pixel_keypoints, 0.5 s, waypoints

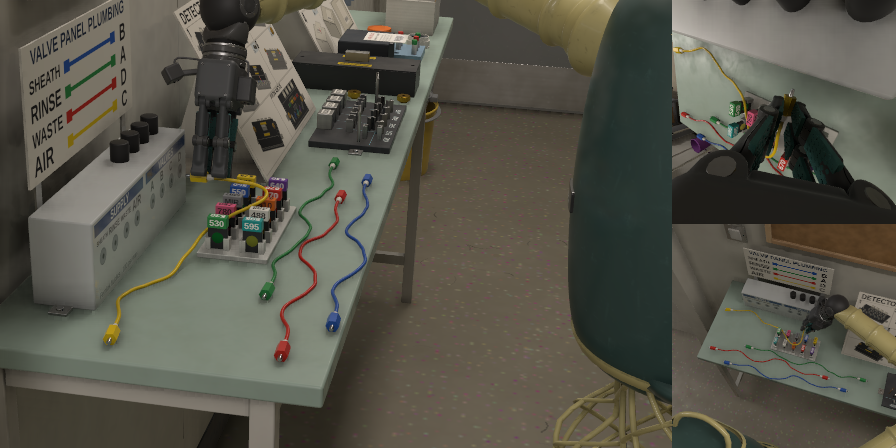R -177 -83 1603, -10 99 -6, 15 8 99, 13. Camera 628, 4 -92 -38

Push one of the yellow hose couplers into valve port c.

R382299503371421507375423499
